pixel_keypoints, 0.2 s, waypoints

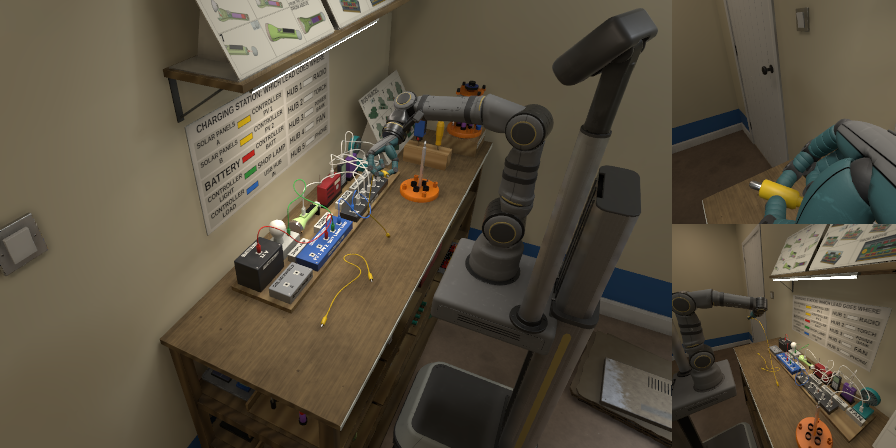R 122 -115 1168, 18 96 -21, -97 14 -18, 2, tips 15 28 90, 16 46 92, 5 38 53. Base. Camera 1002, 0 -80 -60

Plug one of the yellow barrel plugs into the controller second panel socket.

R539339455546409452540409455t503520488i504481486 B500499500
